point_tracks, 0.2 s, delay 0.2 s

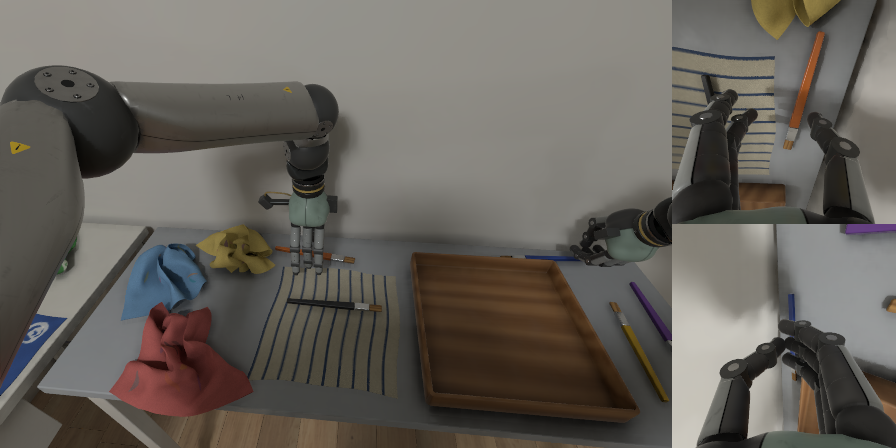R 516 45 669, 5 25 97, -1 97 -25, 0, tips 0 -7 144, 23 3 146, 0 8 147, -23 3 146. L -52 46 702, -1 75 66, 10 -65 75, 61, tips 0 38 152, 23 -61 152, 0 -40 154, -23 -55 153. Base. Camera 551, 0 -76 -66
0: (636.6, 232.3, 0.553)
1: (586.4, 240.4, 0.672)
2: (588.2, 250.0, 0.667)
3: (0.000, -0.007, 0.144)
4: (0.023, 0.003, 0.146)
5: (0.000, 0.008, 0.147)
6: (-0.023, 0.003, 0.146)
10: (308.5, 199.8, 0.623)
11: (313.6, 232.0, 0.732)
12: (307.7, 258.5, 0.671)
13: (0.000, 0.038, 0.152)
14: (0.023, -0.061, 0.152)
15: (0.000, -0.040, 0.154)
16: (-0.023, -0.055, 0.153)
base: (0.000, 0.000, 0.000)

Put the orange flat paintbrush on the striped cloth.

0: (636.7, 232.3, 0.553)
1: (586.5, 240.4, 0.672)
2: (588.3, 250.1, 0.667)
3: (0.000, -0.004, 0.143)
5: (0.000, 0.004, 0.146)
10: (308.5, 199.8, 0.623)
11: (315.7, 222.5, 0.756)
12: (305.0, 270.6, 0.647)
13: (0.000, 0.075, 0.145)
14: (0.023, -0.102, 0.130)
15: (0.000, -0.074, 0.147)
16: (-0.023, -0.102, 0.129)
